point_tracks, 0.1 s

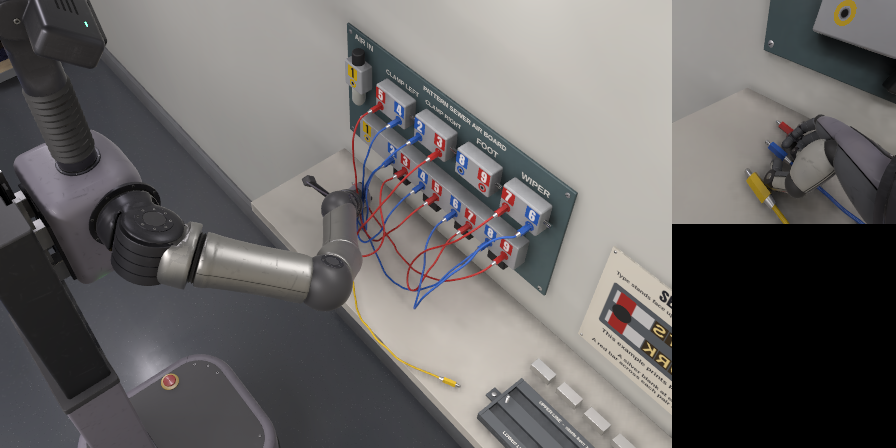R 19 -48 1681, -31 24 92, 77 -51 39, 10, tips 15 24 91, 15 55 91, 6 37 62, -9 34 55. Base. Camera 1269, -4 -63 -77
0: (362.1, 186.0, 1.571)
1: (338.5, 204.5, 1.675)
2: (348.6, 197.9, 1.687)
3: (0.015, 0.024, 0.091)
4: (0.015, 0.055, 0.091)
5: (0.006, 0.037, 0.062)
6: (-0.009, 0.034, 0.055)
base: (0.000, 0.000, 0.000)

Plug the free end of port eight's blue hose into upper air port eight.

0: (362.1, 186.2, 1.571)
1: (339.5, 204.0, 1.677)
2: (347.6, 198.7, 1.686)
3: (0.015, 0.028, 0.091)
4: (0.016, 0.050, 0.091)
base: (0.000, 0.000, 0.001)
